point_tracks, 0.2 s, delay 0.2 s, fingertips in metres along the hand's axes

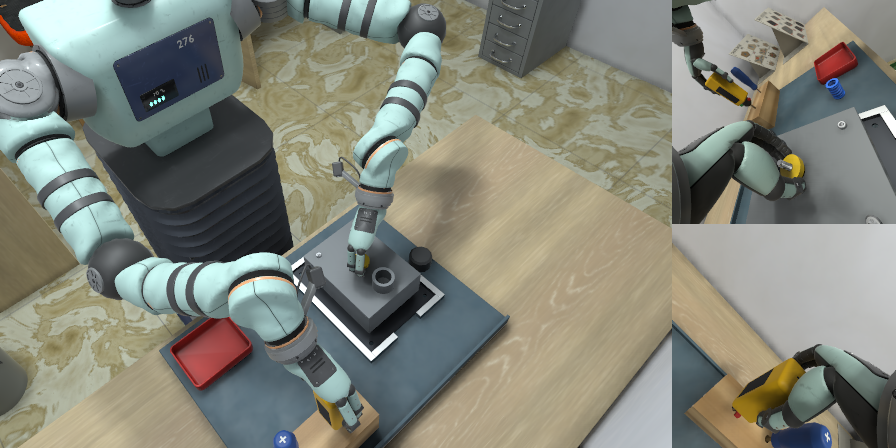R -3 233 670, 5 61 79, 66 57 -49, 54, tips 13 7 105, 18 74 106, 3 74 105. L 45 63 916, 5 61 79, 27 -77 58, 31, tips 13 -17 105, 18 -61 105, 4 -61 105. Base. Camera 877, -5 -61 -79
0: (327.5, 361.5, 0.575)
1: (315.2, 376.9, 0.688)
2: (351.8, 417.8, 0.652)
3 thumb: (0.013, 0.007, 0.105)
4 index: (0.018, 0.074, 0.106)
5 middle: (0.003, 0.074, 0.105)
10: (358.5, 217.1, 0.821)
11: (362.6, 246.4, 0.930)
12: (355.9, 269.0, 0.901)
13 thumb: (0.013, -0.017, 0.105)
14 index: (0.018, -0.061, 0.105)
15 middle: (0.004, -0.061, 0.105)
base: (0.000, 0.000, 0.000)

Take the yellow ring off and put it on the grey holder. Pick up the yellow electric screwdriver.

0: (327.4, 366.2, 0.588)
1: (322.6, 388.5, 0.693)
2: (343.7, 412.2, 0.672)
3 thumb: (0.013, 0.018, 0.104)
4 index: (0.018, 0.059, 0.105)
5 middle: (0.004, 0.059, 0.105)
10: (358.6, 218.1, 0.822)
11: (362.5, 248.3, 0.931)
12: (356.4, 268.9, 0.904)
13 thumb: (0.013, -0.017, 0.104)
15 middle: (0.004, -0.057, 0.105)
